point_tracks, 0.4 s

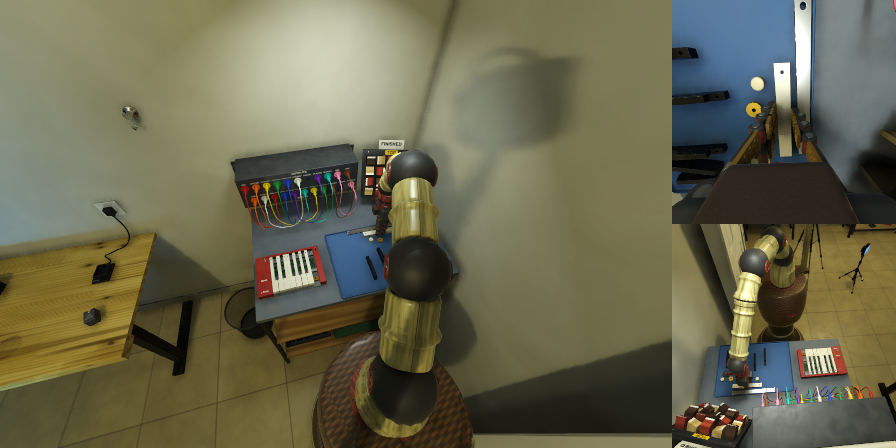R 206 25 1190, 0 64 77, -22 -75 63, 22. Base. Camera 964, 0 -64 -77
0: (381.8, 211.3, 1.099)
1: (379.6, 231.7, 1.177)
2: (376.7, 225.0, 1.204)
base: (0.000, 0.000, 0.000)

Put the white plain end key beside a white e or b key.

0: (382.3, 210.8, 1.095)
1: (379.8, 230.8, 1.176)
2: (377.3, 225.1, 1.199)
